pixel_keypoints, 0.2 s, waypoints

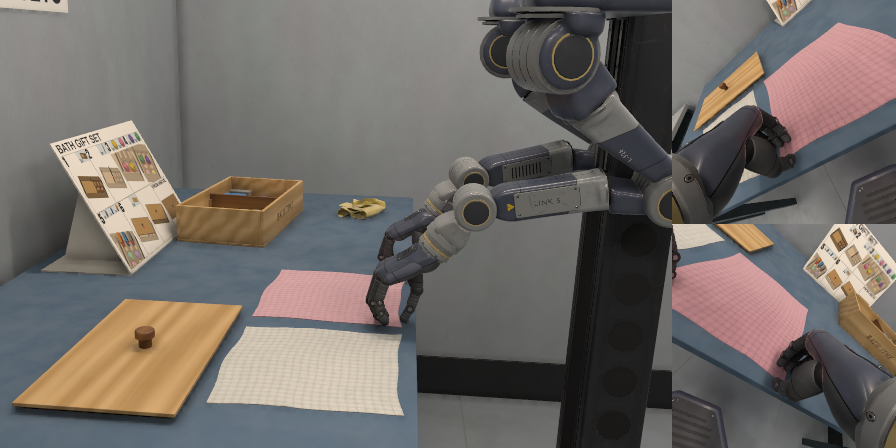R 133 100 1428, -8 97 22, -99 -9 7, 18, tips 16 30 125, 21 62 125, 4 62 125, -13 60 122, -27 64 109. L 101 156 1215, -5 95 30, 99 8 -8, 18, tips 14 -29 124, 21 -63 125, 4 -62 125, -12 -62 122, -28 -64 109. Base. Camera 475, 2 -97 -26

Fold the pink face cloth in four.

R570488500572574500558572500t499505500i500495500m500495500r500494500l500496500 L563537500567635500550632500t501495500i500505500m500505500r500506500l500505500 B500500500
